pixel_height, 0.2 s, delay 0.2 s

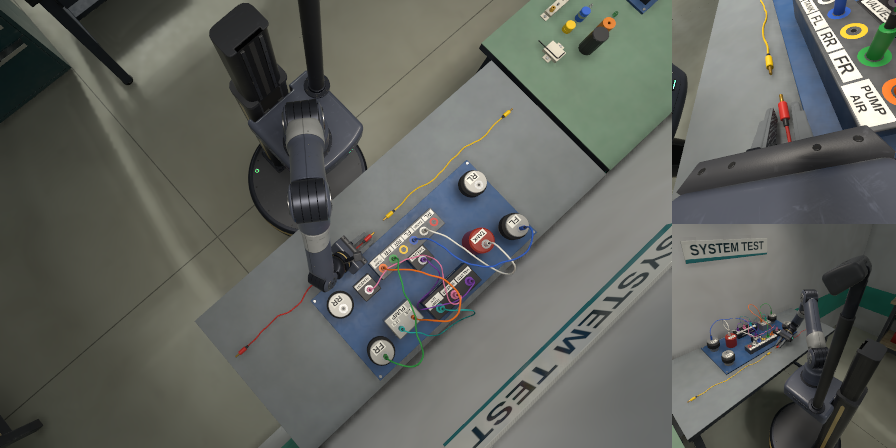R 98 1355 137, 61 57 55, 67 0 -74, 23. Base. Camera 1370, 0 99 14, 100 0 0

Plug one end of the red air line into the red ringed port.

R365239015500500500477 B500500500
